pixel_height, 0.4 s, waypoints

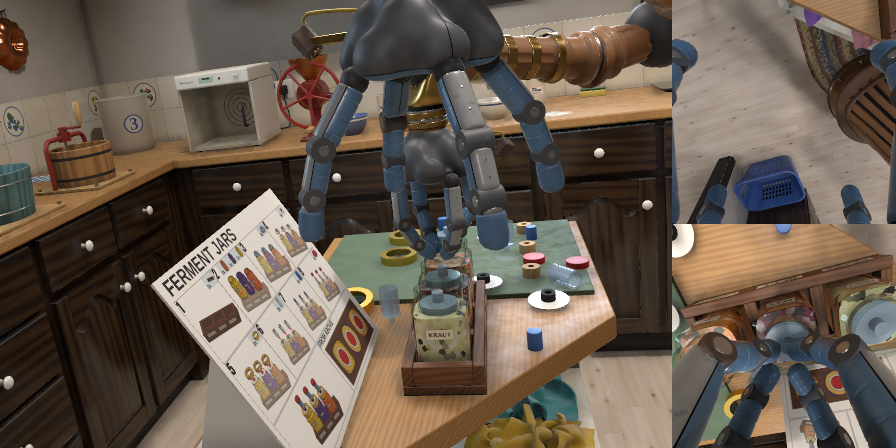R 115 329 996, 0 100 0, -95 0 -32, 17, tips 0 -18 179, 19 0 179, 0 18 179, -19 -1 179. L 66 147 575, 0 100 0, -24 0 97, 195, tips 0 110 179, 110 0 179, 0 -110 179, -110 0 179. Base. Camera 491, -4 26 96, 99 14 0

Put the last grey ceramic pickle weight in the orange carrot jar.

R438197197500500500520t500490500i510500500m500510500r490501500 L434196345500500500500 B500500500
